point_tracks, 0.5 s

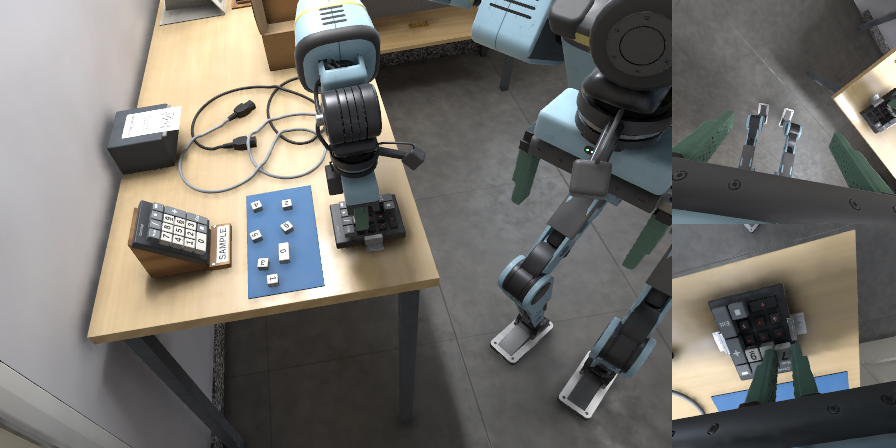R 40 -11 793, 10 63 77, 13 76 -64, 16. L 237 -3 482, 10 63 77, -68 -52 52, 110. Base. Camera 663, -10 -63 -77
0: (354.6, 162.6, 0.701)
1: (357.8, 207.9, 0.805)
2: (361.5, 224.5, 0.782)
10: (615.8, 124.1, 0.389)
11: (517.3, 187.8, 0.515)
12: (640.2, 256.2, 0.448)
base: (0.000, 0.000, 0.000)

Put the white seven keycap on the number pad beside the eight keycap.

0: (354.5, 167.0, 0.708)
1: (358.7, 214.9, 0.807)
2: (360.7, 224.2, 0.794)
10: (615.5, 124.4, 0.390)
11: (517.2, 188.0, 0.516)
12: (640.0, 256.4, 0.448)
